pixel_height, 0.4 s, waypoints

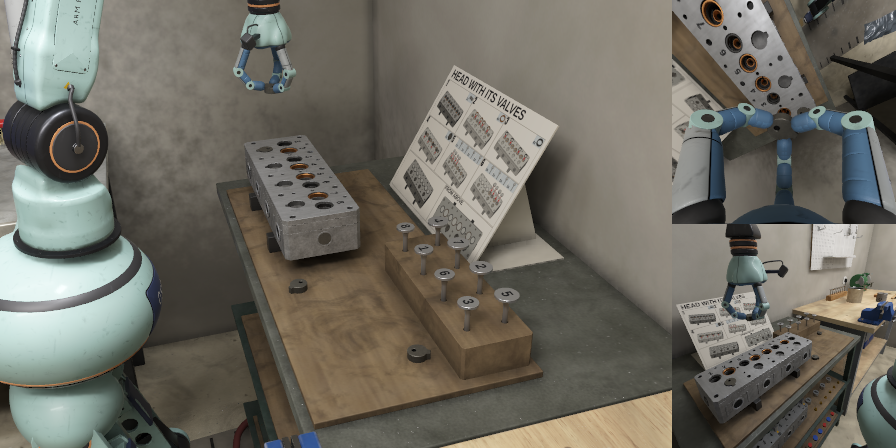R -142 400 1359, -1 100 0, -70 -1 71, 25, tips 0 -22 132, 14 9 129, -19 11 132. Base. Camera 681, -2 45 89, 100 4 0

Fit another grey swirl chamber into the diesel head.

R269116229500448500485t500516488i486492489m519483482 B500500500
